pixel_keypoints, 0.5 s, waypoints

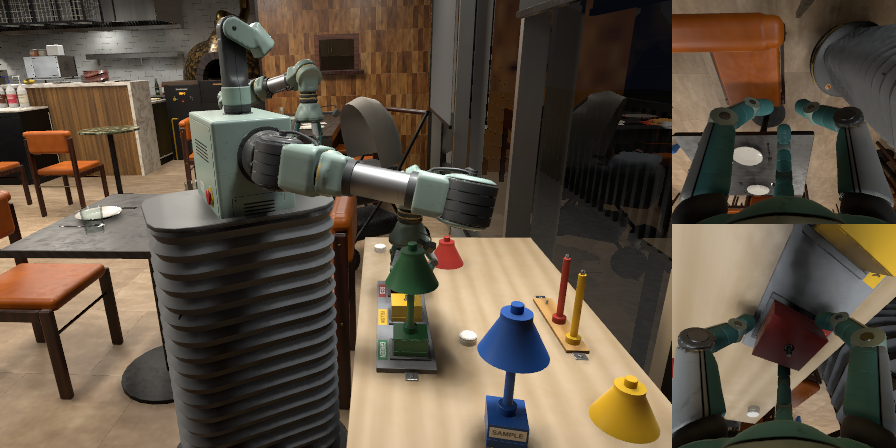R 174 133 1182, 0 94 34, -100 -4 9, 77, tips 0 -45 146, 42 24 147, -41 24 147. L -84 -255 1605, 3 95 32, 41 28 -87, 29, tips 0 23 146, 20 -11 146, -19 -11 146. Base. Camera 559, -3 -95 -32

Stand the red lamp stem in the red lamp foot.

R572496492590566492548563493t500497500i499500499m500500499 L472331500476387503473384497t500500500i500500500m500500500 B500500500
